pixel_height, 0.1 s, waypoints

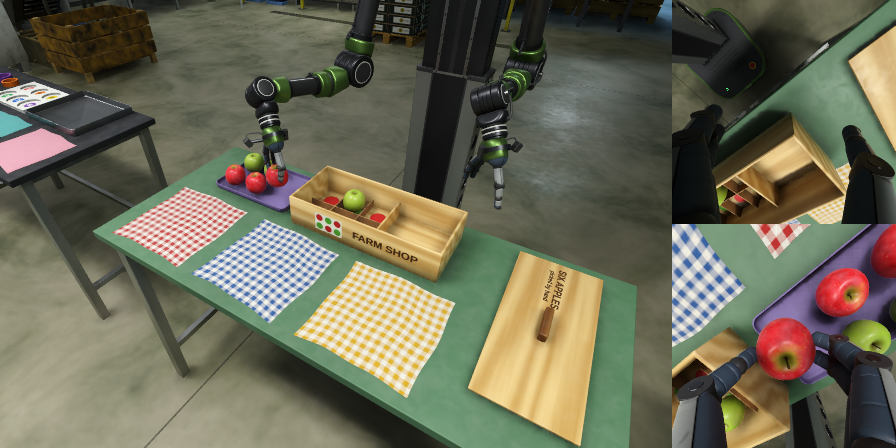R -185 651 1039, 0 100 0, -44 0 90, 56, tips 0 -36 145, 12 37 147, -12 38 147. L 403 613 892, 0 100 0, 24 0 -97, 126, tips 0 75 145, 12 -74 147, -12 -74 147. Base. Camera 772, 0 64 77, 100 0 0

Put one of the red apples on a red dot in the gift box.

R280161160500500500486t500513498i500488499m500488499 L482187159
